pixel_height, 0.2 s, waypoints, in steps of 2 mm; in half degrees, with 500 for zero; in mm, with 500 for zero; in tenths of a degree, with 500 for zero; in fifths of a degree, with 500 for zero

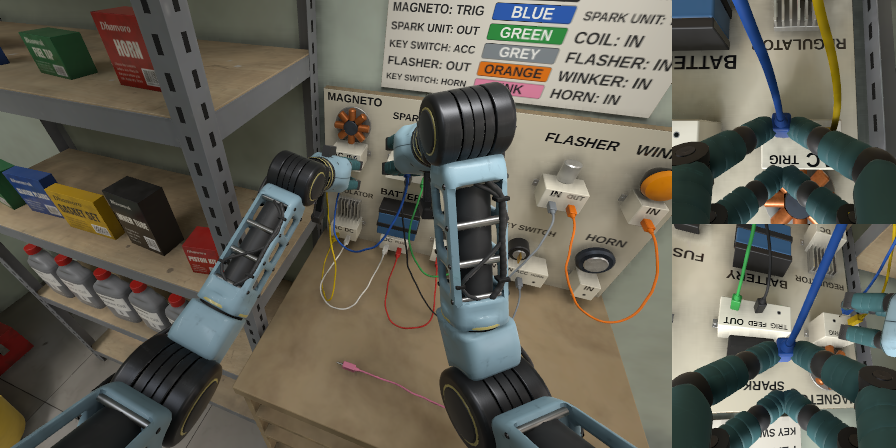R 118 262 459, 0 61 79, -100 0 0, 5, tips 19 -9 129, 19 12 131, -19 4 130, -19 -4 129. L 18 357 582, 34 44 83, -92 -1 38, 5, tips 19 9 130, 19 -13 131, -19 -6 130, -19 4 130. Base. Head 0 41. Camera 1460, 0 66 75, 100 0 0

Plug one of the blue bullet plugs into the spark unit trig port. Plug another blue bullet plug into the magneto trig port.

R408159599500500500495t500532478i500453454m500457454r500542455 L345166552501500500495t500482491i500534478m500527482r500473481 B500500500 E500500
